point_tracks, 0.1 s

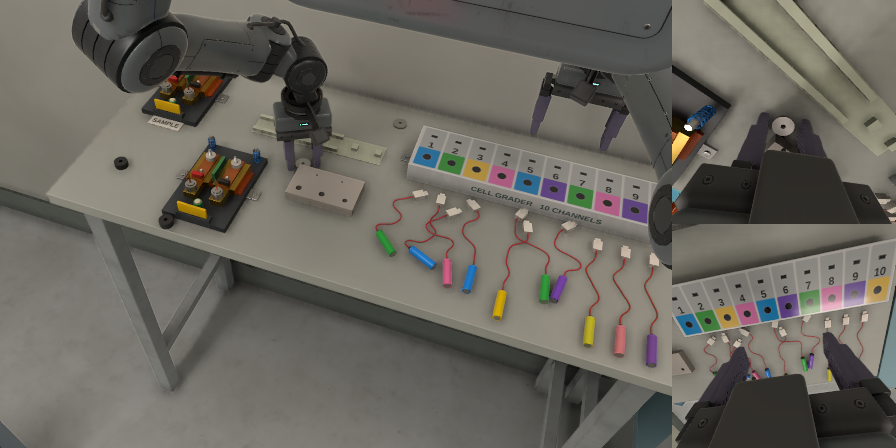R 359 -142 953, -2 64 77, 94 27 -20, 94. L -60 -118 1144, -3 64 77, 98 -12 13, 38. Base. Camera 819, 2 -64 -77
0: (596.8, 64.6, 0.861)
1: (532.3, 121.2, 0.964)
2: (608.0, 139.0, 0.942)
10: (301.2, 107.7, 1.051)
11: (317.8, 157.0, 1.148)
12: (286.5, 160.4, 1.140)
base: (0.000, 0.000, 0.000)

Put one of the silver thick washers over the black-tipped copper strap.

0: (596.8, 64.6, 0.860)
1: (532.3, 121.2, 0.964)
2: (608.0, 139.0, 0.941)
10: (301.2, 107.7, 1.051)
11: (313.8, 157.4, 1.147)
12: (290.5, 160.0, 1.141)
